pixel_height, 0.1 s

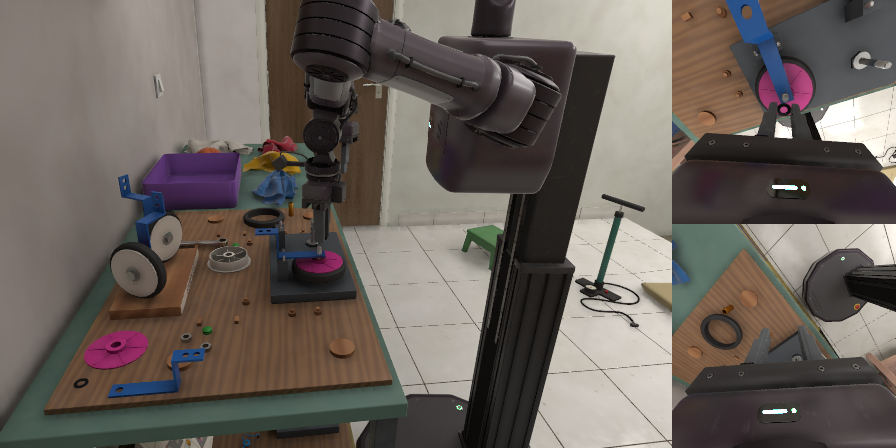R 5 347 1174, 0 100 0, 90 0 -45, 41. L -20 396 858, 0 100 0, 29 0 96, 19. Base. Camera 531, 1 40 92, 100 -2 0

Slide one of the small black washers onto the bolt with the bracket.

R334166184 L318236125500500500495 B500500500
